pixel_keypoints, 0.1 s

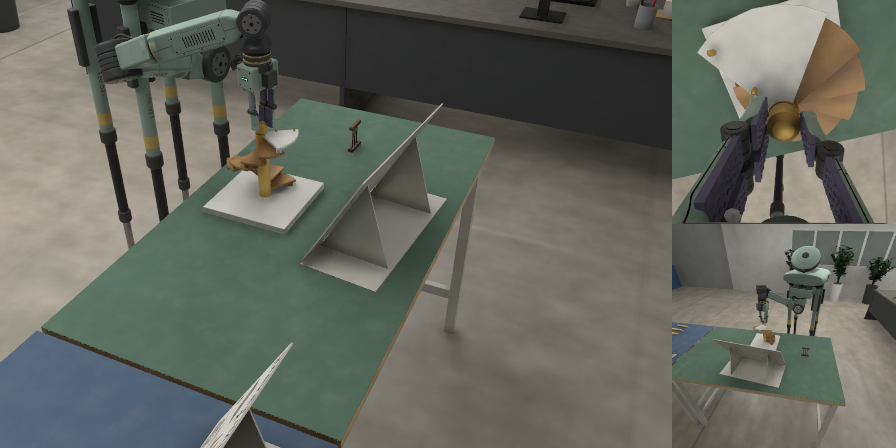R -179 -247 1569, -1 81 58, -63 45 -63, 27. Base. Camera 947, 1 -81 -58

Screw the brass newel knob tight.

R422275500432343494418347506 B500500500
